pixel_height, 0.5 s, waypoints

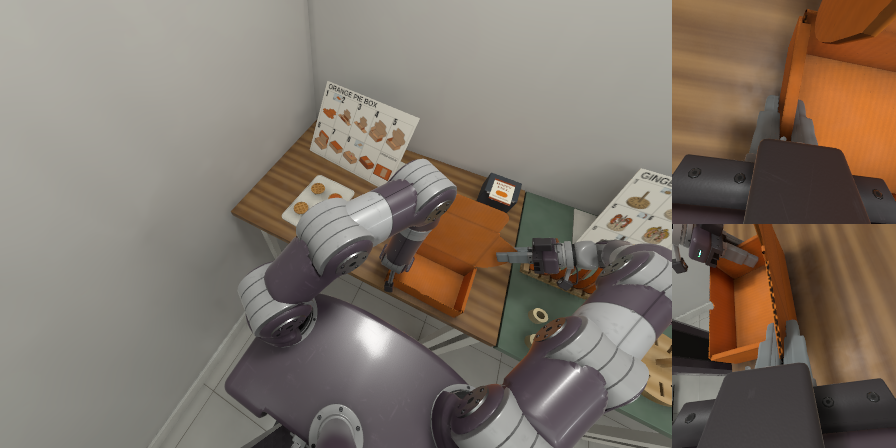R 482 678 322, -76 59 28, 51 26 82, 7. L 207 798 371, 24 88 41, 87 0 -50, 13. Base. Camera 836, 0 84 54, 100 0 0

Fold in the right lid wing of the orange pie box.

R500255160498512498493 L396257038500499500495 B500500500
